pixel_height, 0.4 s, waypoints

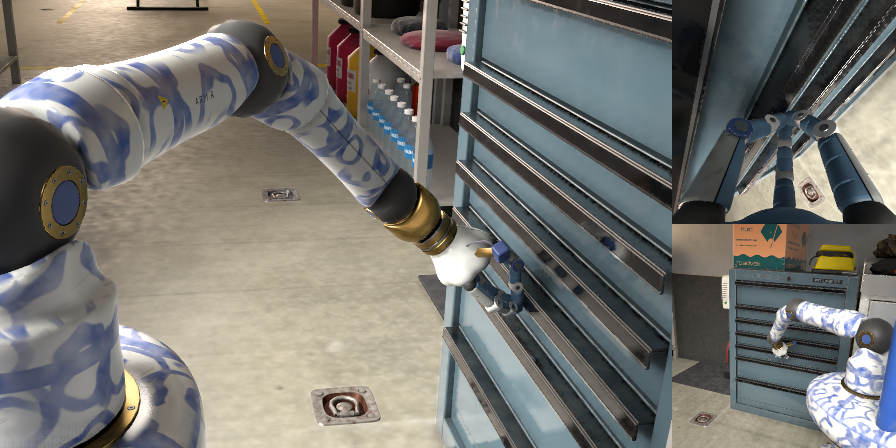R 264 519 1044, 74 66 12, -65 75 -11, 0, tips 0 -4 144, 6 5 148, -6 5 148. Camera 574, 1 36 93, 100 -2 0

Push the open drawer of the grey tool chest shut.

R515298055500500500533t500520484i468480468m532480468
